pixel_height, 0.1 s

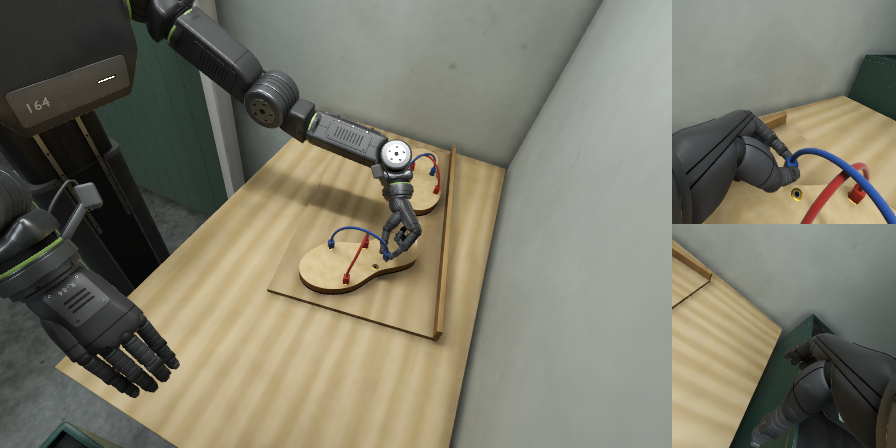R -198 392 159, 0 100 0, 86 0 -52, 81, tips 13 -10 103, 18 89 104, 3 90 105, -11 90 102, -24 88 86. L 151 550 426, -44 70 -56, -79 0 62, 3, tips 13 -26 104, 14 -47 105, 5 -38 53, -9 -35 47, -18 -35 43. Base. Camera 638, 5 74 67, 100 -7 0

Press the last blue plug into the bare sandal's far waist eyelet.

R137341246 L387252087500500502497t501487495i502514494m500500500r500500500l500500500 B500500500
